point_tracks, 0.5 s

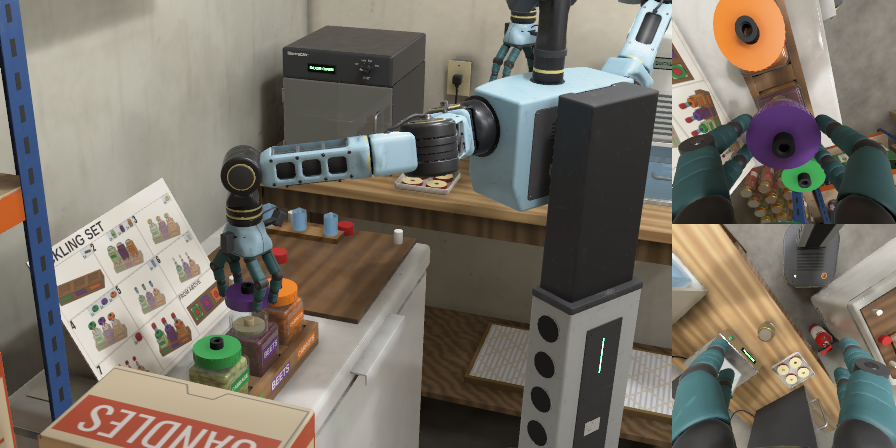R 439 -352 2204, 0 92 39, -83 22 -51, 112, tips 19 -66 131, 19 66 131, -19 66 131, -19 -66 131. L -149 116 1552, 0 92 39, 76 26 -60, 63, tips 19 39 131, 19 -40 131, -19 -40 131, -19 39 131. Base. Camera 905, 0 -92 -40
0: (521.5, 26.3, 2.156)
1: (537.1, 72.7, 2.238)
2: (497.2, 80.2, 2.170)
3: (0.019, -0.066, 0.131)
4: (0.019, 0.066, 0.131)
5: (-0.019, 0.066, 0.131)
6: (-0.019, -0.066, 0.131)
10: (244.0, 226.8, 1.504)
11: (264.4, 299.3, 1.527)
12: (230.0, 284.5, 1.577)
13: (0.019, 0.039, 0.131)
14: (0.019, -0.040, 0.131)
15: (-0.019, -0.040, 0.131)
16: (-0.019, 0.039, 0.131)
base: (0.000, 0.000, 0.000)

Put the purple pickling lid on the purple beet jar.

0: (521.5, 26.3, 2.156)
1: (537.1, 72.7, 2.237)
2: (497.2, 80.3, 2.170)
10: (244.7, 241.3, 1.515)
11: (261.8, 311.8, 1.542)
12: (233.8, 299.4, 1.583)
13: (0.019, 0.032, 0.130)
14: (0.019, -0.028, 0.130)
15: (-0.019, -0.029, 0.130)
16: (-0.019, 0.028, 0.130)
